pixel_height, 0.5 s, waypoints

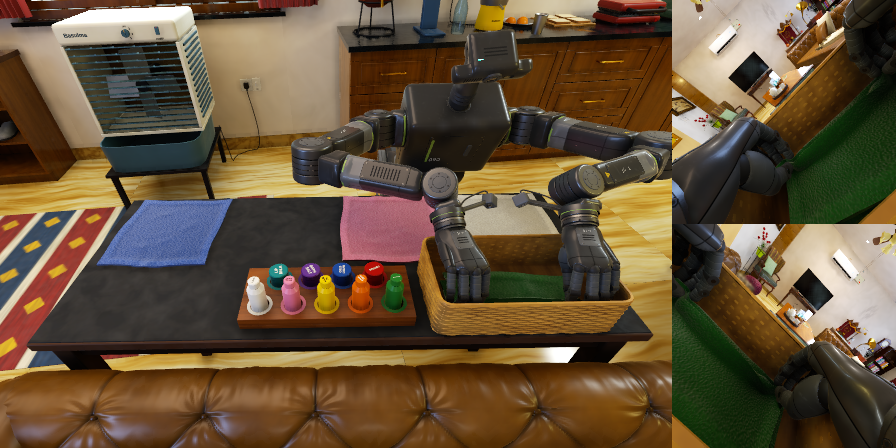R 236 536 415, 0 93 -37, 21 -37 -91, 0, tips 16 44 121, 23 58 125, 4 59 125, -13 57 122, -28 59 109. L 431 535 416, 0 93 -37, 20 37 91, 2, tips 15 -44 122, 23 -60 126, 4 -61 125, -13 -57 121, -28 -60 110. Base. Camera 572, -1 64 77, 100 2 0

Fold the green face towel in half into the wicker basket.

R466300036500500500525t499483503i498509500m500507500r500509500l500510500 L570298036500500500523t500517503i498494499m501494500r500490500l501491500 B500500500
